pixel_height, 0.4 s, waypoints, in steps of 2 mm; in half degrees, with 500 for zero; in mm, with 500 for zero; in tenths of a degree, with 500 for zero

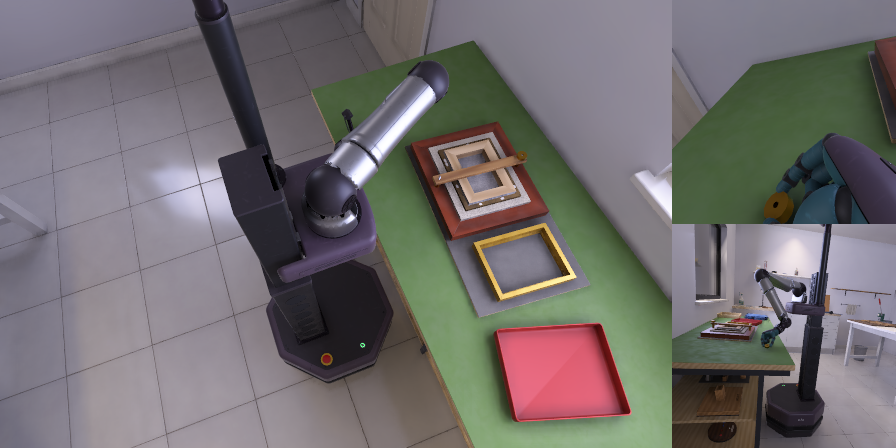R 56 1149 946, -20 63 75, 97 1 25, 14, tips 16 26 124, 16 65 126, 6 45 63, -10 43 56, -22 42 51. Base. Camera 1989, -4 90 44, 100 4 0

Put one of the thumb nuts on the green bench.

R365126418500500500486t500511498i501489497m500500500r500499500l500500500 B500500500
